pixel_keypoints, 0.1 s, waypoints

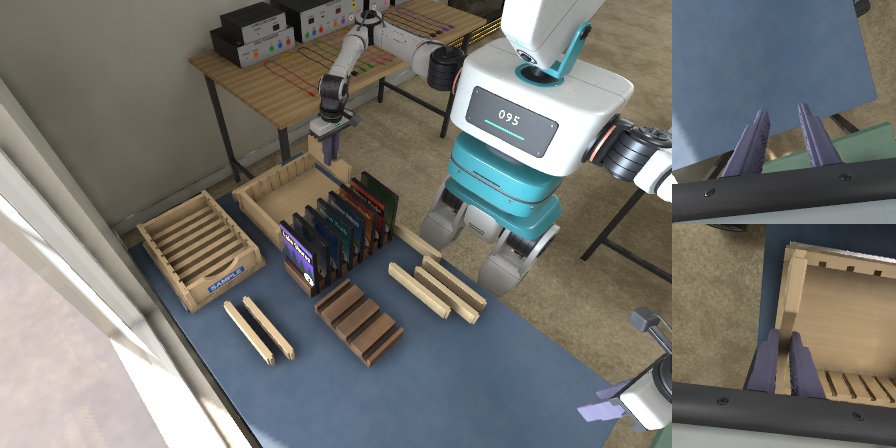R -18 -207 1227, -3 61 79, -75 51 -43, 14. L 436 301 637, -6 55 83, 87 -39 31, 38. Base. Camera 1693, -1 -64 -77

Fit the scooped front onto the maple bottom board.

R494360502496402500492407504 L812746499 B500500500
